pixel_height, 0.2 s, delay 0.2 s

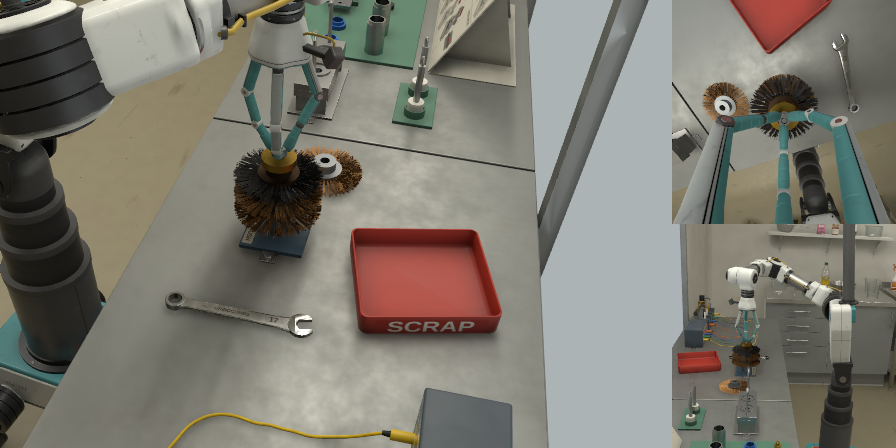R -40 597 820, 1 100 0, -88 1 -47, 12, tips 0 -12 199, 11 7 199, -11 6 199. Base. Camera 767, 5 67 74, 100 -7 0

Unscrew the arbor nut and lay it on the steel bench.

R278145170499389500488t500512496i488491495m514492494 B500500500
